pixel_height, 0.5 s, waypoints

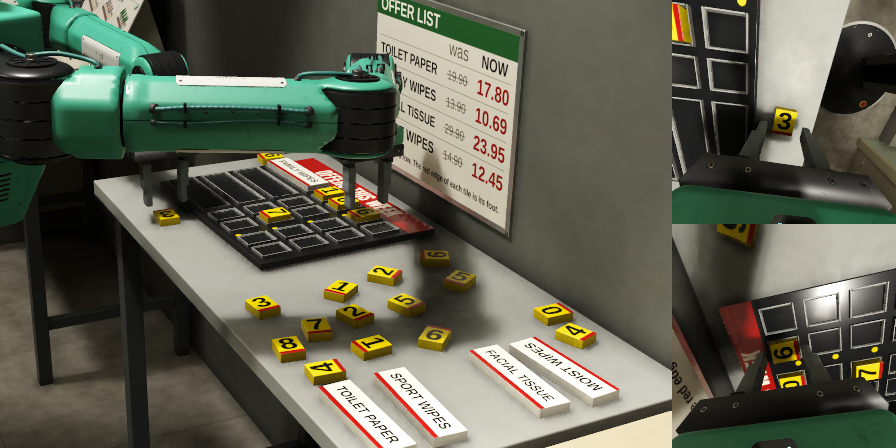R 62 640 1748, 0 100 0, -88 0 -47, 52. L -276 650 1770, 0 100 0, -90 0 -44, 49. Base. Camera 695, 1 37 93, 100 -2 0

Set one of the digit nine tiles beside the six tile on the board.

R410213063501540500508 L164195045 B500500500
